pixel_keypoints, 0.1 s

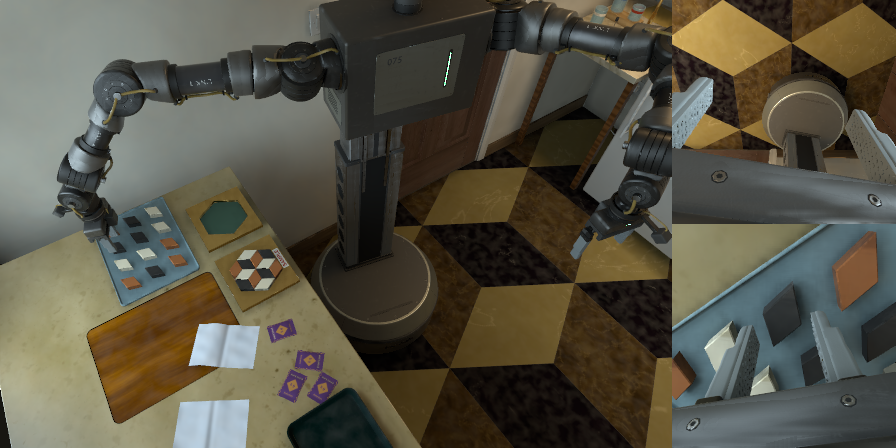R -621 46 1312, 2 60 80, -22 -78 59, 44. L 599 48 1079, 2 60 80, -94 29 -19, 110. Base. Camera 1108, -2 -60 -80

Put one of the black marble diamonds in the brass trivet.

R261490510279542509280515509 L784481500 B500500500
